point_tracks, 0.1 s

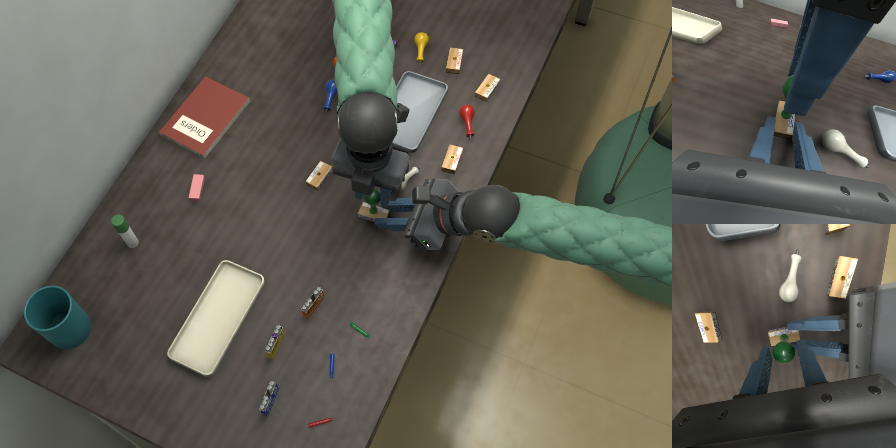R 61 -49 1341, 7 46 88, 93 28 -22, 34. L 87 -16 1383, -74 0 68, 37 -84 40, 24. Camera 2022, -8 -46 -88
0: (368.9, 154.9, 1.235)
1: (356.3, 189.3, 1.347)
2: (387.0, 198.1, 1.335)
10: (443.7, 213.2, 1.301)
11: (390.1, 203.3, 1.392)
12: (381.2, 224.7, 1.374)

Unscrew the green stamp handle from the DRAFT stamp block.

0: (369.3, 154.8, 1.235)
1: (361.1, 183.4, 1.351)
2: (383.1, 203.7, 1.330)
10: (443.6, 213.1, 1.302)
11: (387.8, 208.7, 1.387)
12: (383.4, 219.1, 1.379)
